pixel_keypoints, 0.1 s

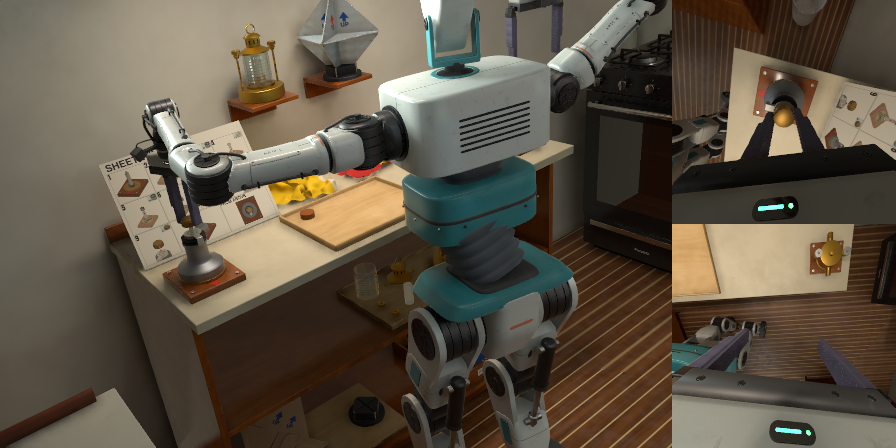R 525 -452 1749, 13 89 44, 91 -29 31, 128. L -350 -13 1572, 13 89 44, -84 -13 52, 39. Base. Camera 1648, -13 -89 -44

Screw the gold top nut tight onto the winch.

R696175500 L341422501346489499361493502 B500500500
